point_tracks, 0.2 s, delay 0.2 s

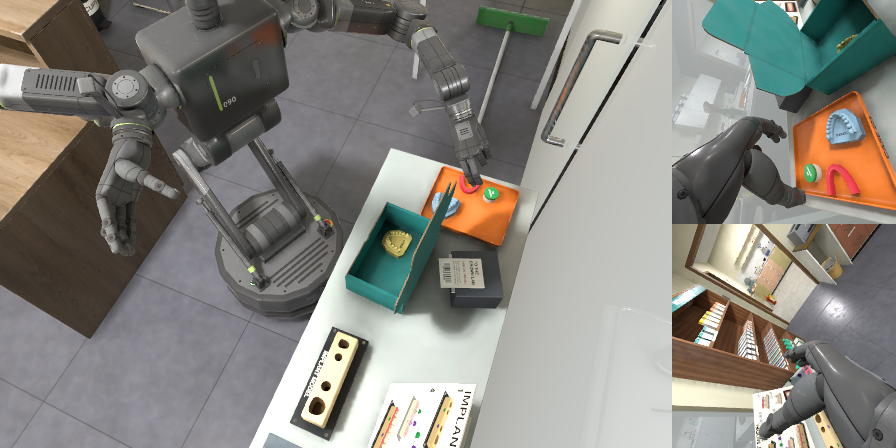R -290 -7 734, 65 68 -33, -71 70 5, 96, tips 15 -12 123, 21 106 124, 4 106 125, -13 107 122, -28 104 102. L 351 -145 1232, 48 52 71, 3 -82 58, 82, tips 16 2 124, 23 -95 125, 7 -96 125, -10 -40 66, -22 -39 59. Base. Camera 1135, -5 -50 -86
0: (104.6, 167.4, 0.773)
1: (170.1, 191.6, 0.731)
2: (117.3, 245.3, 0.737)
3: (0.015, -0.012, 0.123)
4: (0.021, 0.106, 0.124)
5: (0.004, 0.106, 0.125)
6: (-0.013, 0.107, 0.122)
7: (-0.028, 0.104, 0.102)
10: (458.4, 135.6, 1.147)
11: (470.1, 151.3, 1.261)
12: (475.4, 181.4, 1.203)
13: (0.016, 0.002, 0.124)
14: (0.023, -0.095, 0.125)
15: (0.007, -0.096, 0.125)
16: (-0.010, -0.040, 0.066)
17: (-0.022, -0.039, 0.059)
base: (0.000, 0.000, 0.000)

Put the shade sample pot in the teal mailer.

0: (104.8, 167.9, 0.773)
1: (170.3, 192.2, 0.731)
2: (117.6, 245.8, 0.737)
10: (481.1, 149.9, 1.161)
11: (493.2, 159.1, 1.273)
12: (499.2, 191.5, 1.222)
13: (0.015, 0.002, 0.124)
17: (-0.021, -0.039, 0.059)
